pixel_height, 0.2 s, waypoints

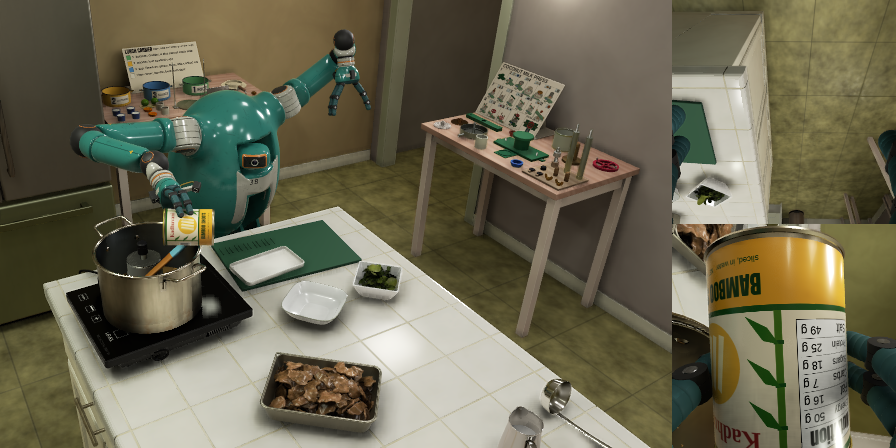R -312 799 1355, 48 25 -84, 9 -97 -23, 77, tips 0 -50 145, 12 44 147, -12 44 147. L 95 809 2231, 15 95 -26, 86 0 51, 126, tips 0 75 145, 12 -74 146, -12 -74 146. Base. Camera 1115, 3 50 87, 100 -6 0

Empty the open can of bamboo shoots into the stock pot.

R182225314505503490485t500525498i500481498m500481498 L349108306t500500500i500500500m500499500 B500500500
